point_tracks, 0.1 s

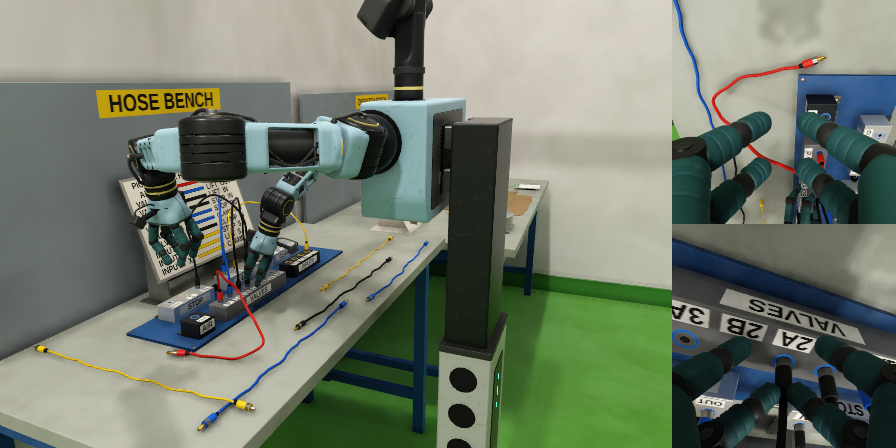R -224 143 1440, -32 91 27, -10 25 -96, 40, tips 19 -28 131, 19 28 131, -19 9 130, -19 -10 130. L -320 64 1077, 12 90 42, -90 -8 43, 16, tips 19 16 131, 19 -16 131, -19 -17 131, -19 16 132. Base. Camera 574, -2 -97 -25
0: (265.8, 235.8, 1.408)
1: (256.0, 271.4, 1.469)
2: (250.5, 279.1, 1.411)
3: (0.019, -0.028, 0.131)
4: (0.019, 0.028, 0.131)
5: (-0.019, 0.009, 0.130)
6: (-0.019, -0.010, 0.130)
10: (164.1, 200.5, 1.026)
11: (172.3, 253.2, 1.084)
12: (185.9, 255.1, 1.069)
13: (0.019, 0.016, 0.131)
14: (0.019, -0.016, 0.131)
15: (-0.019, -0.017, 0.131)
16: (-0.019, 0.016, 0.132)
base: (0.000, 0.000, 0.000)

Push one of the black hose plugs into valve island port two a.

0: (265.4, 240.0, 1.412)
1: (256.5, 275.6, 1.473)
2: (251.1, 283.5, 1.415)
5: (-0.019, -0.005, 0.125)
6: (-0.019, 0.003, 0.126)
10: (163.4, 200.7, 1.027)
11: (171.6, 253.3, 1.085)
12: (185.3, 255.2, 1.070)
15: (-0.019, -0.017, 0.132)
16: (-0.019, 0.017, 0.132)
